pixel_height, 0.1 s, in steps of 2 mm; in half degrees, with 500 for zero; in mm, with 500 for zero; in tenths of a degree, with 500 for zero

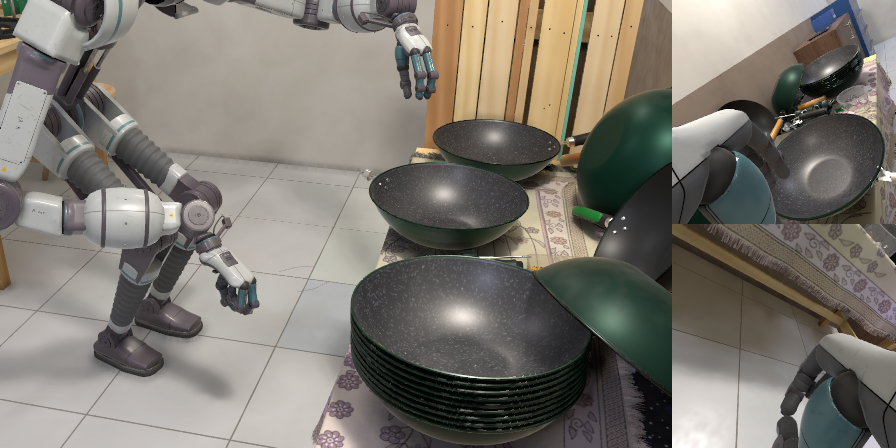R -224 1013 1475, -1 99 -10, 77 -5 -63, 0, tips 24 46 133, 28 69 135, 9 55 79. L 204 529 1746, 8 96 -25, -39 26 88, 50, tips 21 -23 153, 29 -94 155, 6 -92 155. Base. Camera 1347, 1 46 89, 100 -2 0

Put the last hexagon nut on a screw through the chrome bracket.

R237312167500500500500t501504498i501496498m500500500 L417104393485508495496t500496499i500504500m500501500 B500500500
